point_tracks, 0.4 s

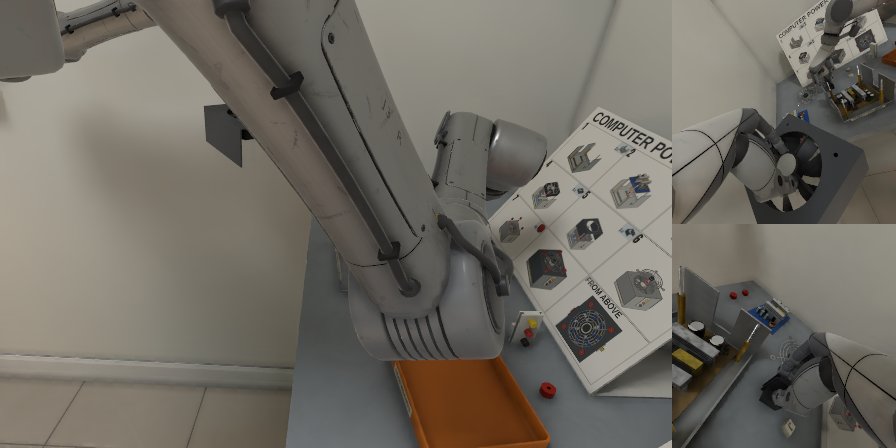R 205 25 780, -7 86 50, -7 -51 86, 7, tips 16 38 134, 26 62 135, 7 61 135, -11 47 60. L -149 -212 800, -7 86 50, -96 8 -28, 22, tips 14 -25 134, 17 -76 135, 7 -49 67, -11 -47 60. Base. Camera 438, 7 -86 -50
0: (460.4, 176.5, 0.719)
1: (448.7, 240.4, 0.768)
2: (444.2, 232.4, 0.792)
3: (0.016, 0.038, 0.134)
4: (0.026, 0.062, 0.135)
5: (0.007, 0.061, 0.135)
6: (-0.011, 0.047, 0.060)
10: (254.5, 42.3, 0.740)
11: (244.8, 110.8, 0.795)
12: (267.0, 110.6, 0.806)
13: (0.014, -0.025, 0.134)
14: (0.017, -0.076, 0.135)
15: (0.007, -0.049, 0.067)
16: (-0.011, -0.047, 0.060)
base: (0.000, 0.000, 0.000)

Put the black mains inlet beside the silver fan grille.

0: (460.4, 176.6, 0.719)
1: (449.5, 242.0, 0.763)
2: (443.4, 231.0, 0.796)
3: (0.015, 0.031, 0.134)
4: (0.026, 0.069, 0.135)
5: (0.007, 0.070, 0.135)
6: (-0.011, 0.046, 0.063)
10: (254.6, 41.7, 0.739)
11: (249.0, 110.2, 0.796)
12: (263.1, 110.1, 0.803)
13: (0.014, -0.053, 0.126)
14: (0.020, -0.049, 0.126)
15: (0.007, -0.048, 0.068)
